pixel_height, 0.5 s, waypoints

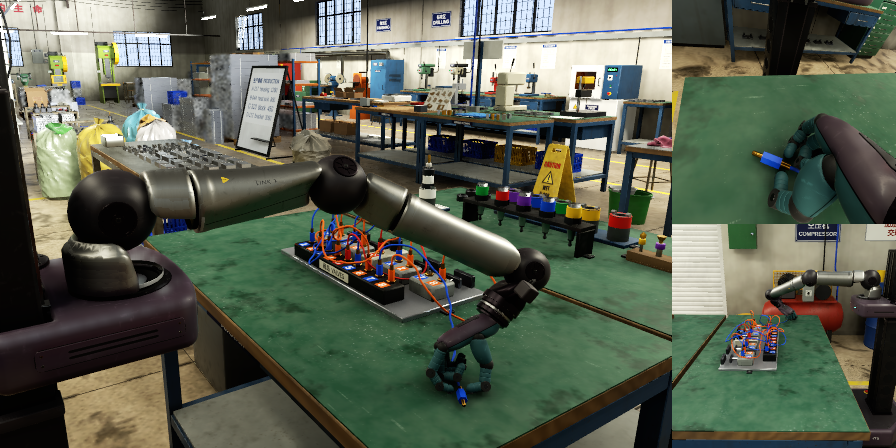R 200 512 785, -3 91 -41, -100 0 7, 9, tips 17 29 106, 18 64 108, 7 43 74, -10 40 66, -22 39 60. Base. Camera 510, 0 27 96, 100 0 0

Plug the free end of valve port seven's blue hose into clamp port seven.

R459396000500500500494t500503500i501495500m500500500l500500500
